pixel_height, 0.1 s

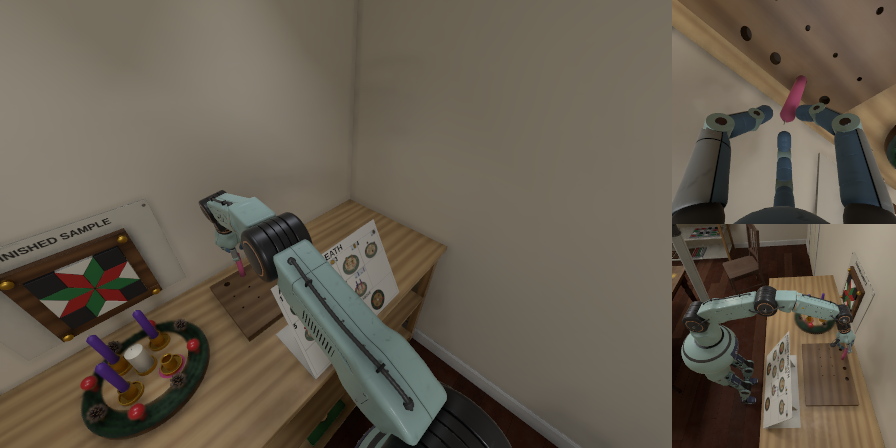R -360 627 676, -12 95 30, -63 16 -76, 32, tips 0 -23 147, 21 12 146, -21 12 147. Base. Camera 782, 0 60 80, 100 0 0

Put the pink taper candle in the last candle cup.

R236255130500500500499i500500500m500500500 B500500500
